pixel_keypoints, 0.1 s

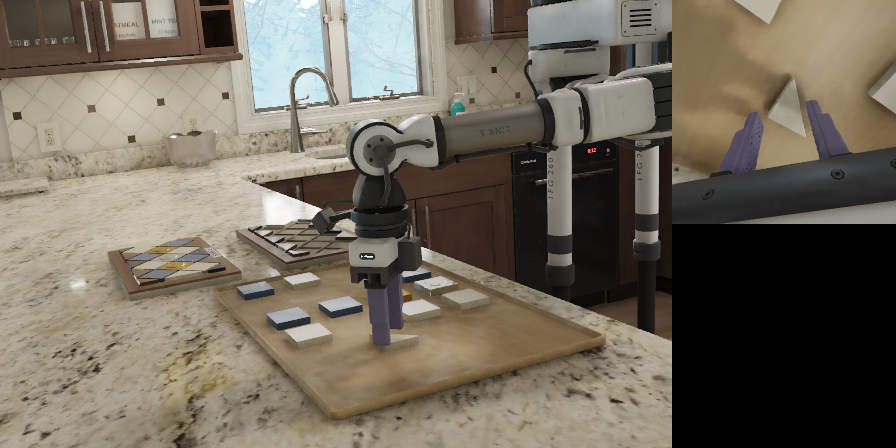R 65 128 891, 8 97 21, 36 -22 90, 45. Base. Camera 348, -9 -97 -21

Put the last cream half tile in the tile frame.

R545522502546672511557651493
